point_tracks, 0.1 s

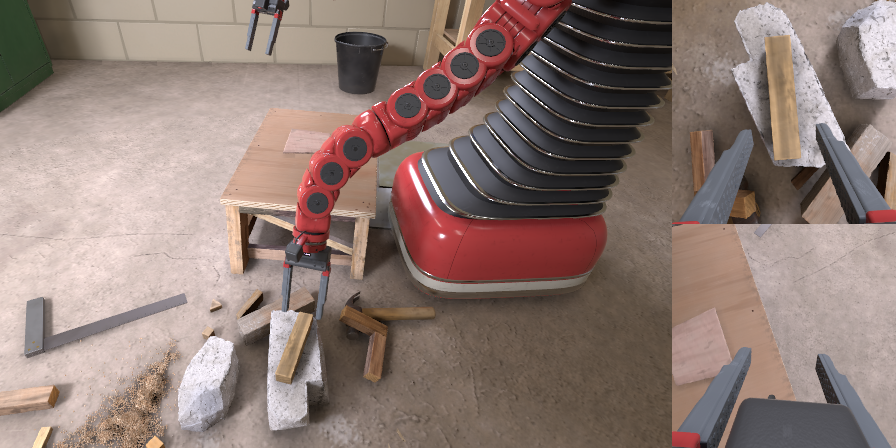R -224 -511 1144, -28 93 22, -87 -35 36, 62. L -68 172 796, -13 95 30, -97 -18 15, 60. Camera 823, 5 -77 -63
0: (267.9, 3.6, 1.117)
1: (269.3, 50.0, 1.129)
2: (246.8, 44.7, 1.158)
10: (307.8, 253.1, 0.760)
11: (282.7, 303.6, 0.802)
12: (320.6, 312.0, 0.790)

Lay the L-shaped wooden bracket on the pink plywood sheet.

0: (267.9, 3.6, 1.117)
1: (269.4, 49.9, 1.129)
2: (246.8, 44.7, 1.158)
10: (309.7, 253.2, 0.759)
11: (284.2, 302.8, 0.804)
12: (321.6, 312.4, 0.789)
